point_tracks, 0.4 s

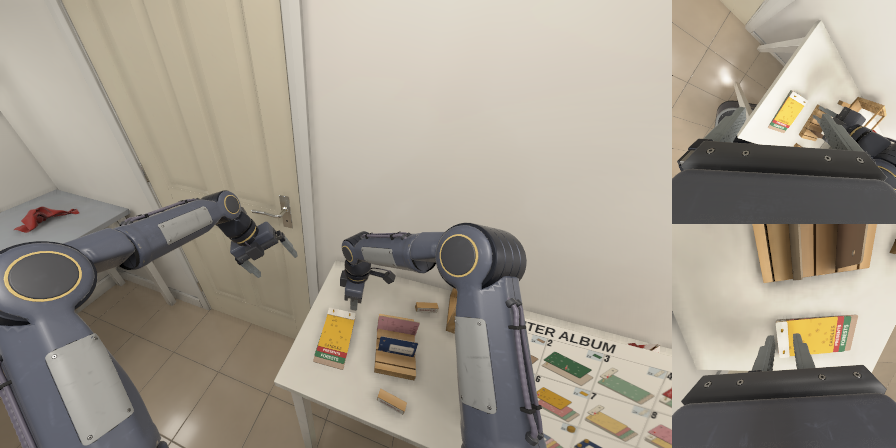R 57 235 792, 0 79 62, -23 60 -77, 26. L -169 108 730, 41 65 64, 87 -48 -7, 108. Base. Camera 774, 0 -79 -61
0: (356.1, 274.2, 0.718)
1: (355.3, 294.5, 0.810)
2: (352.6, 307.0, 0.775)
10: (247.5, 235.3, 0.653)
11: (294.2, 250.9, 0.725)
12: (254.7, 272.6, 0.734)
base: (0.000, 0.000, 0.000)

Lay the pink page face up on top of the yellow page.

0: (397.5, 270.9, 0.654)
1: (391.3, 293.6, 0.745)
2: (390.8, 307.2, 0.709)
10: (247.7, 235.2, 0.653)
11: (294.4, 250.9, 0.725)
12: (254.9, 272.5, 0.734)
